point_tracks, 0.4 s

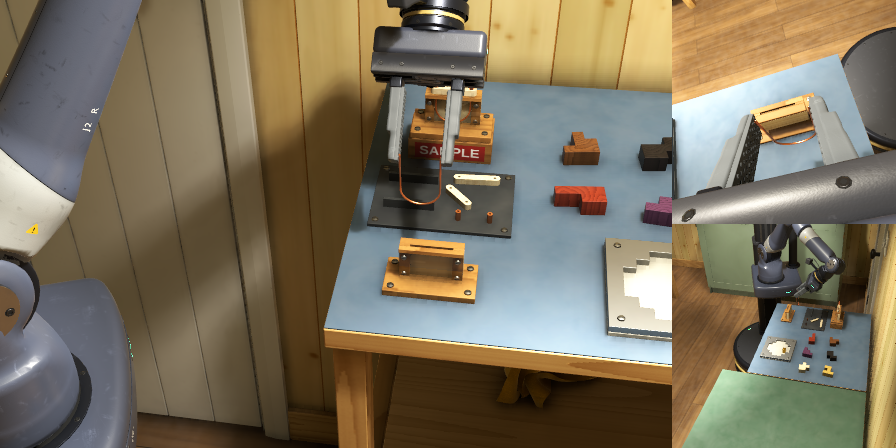R 85 -72 972, -10 99 -8, -98 -8 17, 42. Camera 716, -4 -76 -65
0: (431.1, 33.8, 0.982)
1: (450.9, 153.2, 0.967)
2: (389.5, 148.8, 0.977)

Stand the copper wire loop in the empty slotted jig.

0: (431.2, 62.4, 0.973)
1: (447.3, 179.4, 0.942)
2: (389.9, 174.8, 0.951)
